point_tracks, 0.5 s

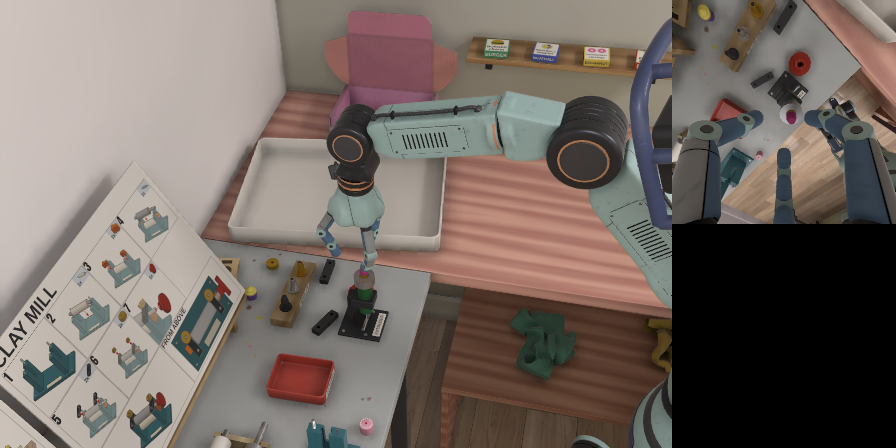R 36 48 1462, 3 74 67, 99 6 -11, 54, tips 0 -35 147, 30 18 147, -31 18 147. Base. Camera 1196, -7 -75 -66
0: (355.0, 198.1, 1.381)
1: (334.6, 248.8, 1.465)
2: (376.8, 251.5, 1.458)
3: (0.000, -0.035, 0.147)
4: (0.030, 0.018, 0.147)
5: (-0.031, 0.018, 0.147)
base: (0.000, 0.000, 0.000)

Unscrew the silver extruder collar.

0: (352.5, 201.5, 1.387)
1: (334.7, 251.9, 1.473)
2: (376.8, 254.8, 1.461)
5: (-0.031, 0.017, 0.147)
